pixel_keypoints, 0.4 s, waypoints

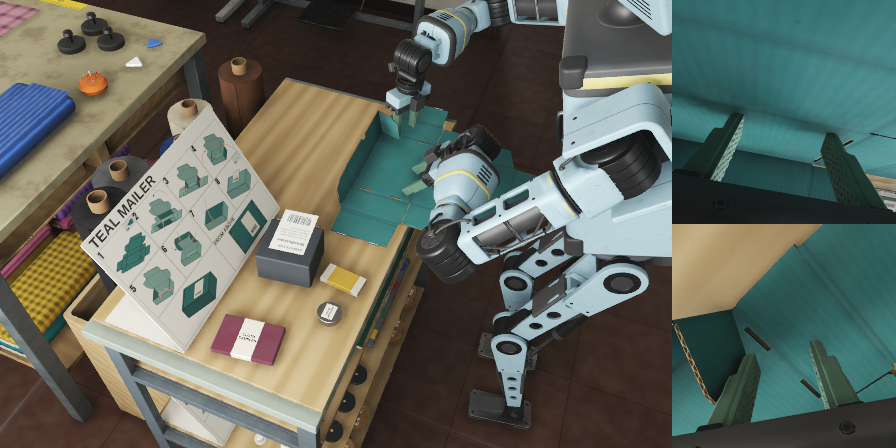R 181 -258 1605, -1 66 75, 79 -45 41, 45. L 190 -109 1494, -61 30 73, -39 69 -61, 70. Base. Camera 1895, 0 -66 -75

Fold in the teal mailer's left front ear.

R562301497550369493564348501 L610410507569458505581420508 B500500500
